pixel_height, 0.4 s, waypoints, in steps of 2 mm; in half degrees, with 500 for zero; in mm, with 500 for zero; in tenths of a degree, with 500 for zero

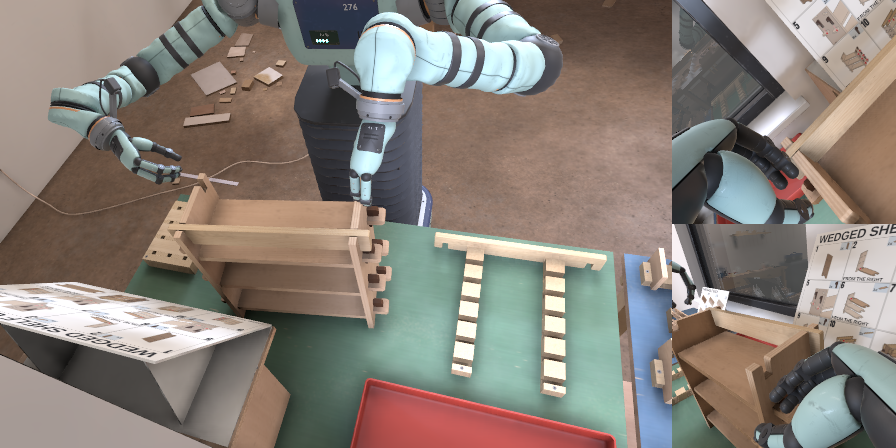R -392 563 573, 77 62 16, 20 0 -98, 20, tips 13 23 104, 18 55 105, 3 56 105. L -36 528 441, -8 100 6, 24 -4 97, 20, tips 13 -23 104, 18 -55 106, 3 -55 105. Base. Camera 1692, -12 81 58, 99 15 0

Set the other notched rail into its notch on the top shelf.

R174163565500500500500t500500500i500500500m500500500 L443192546503505503501t500500500m500499500 B500500500
